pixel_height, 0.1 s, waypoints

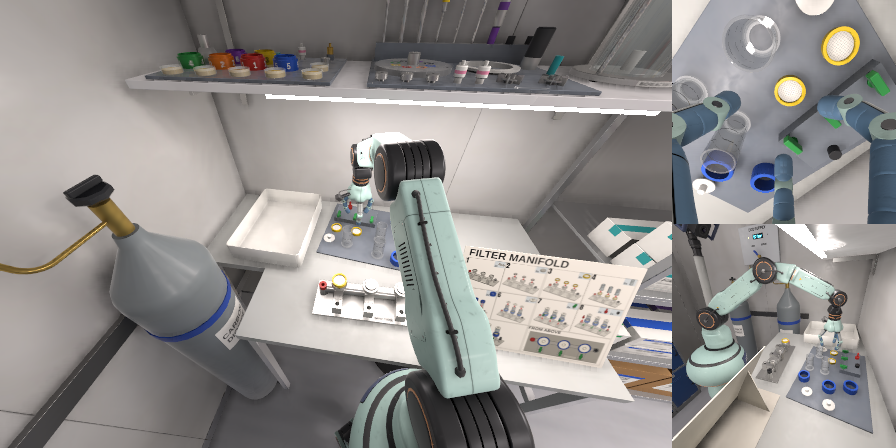R 86 592 677, -1 100 1, -1 -1 100, 70, tips 0 -48 147, 35 20 147, -36 20 147. Base. Camera 724, 0 69 72, 100 0 0

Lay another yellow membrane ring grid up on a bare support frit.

R357212125500505499489t500507500i496498499m505498499 B500500500
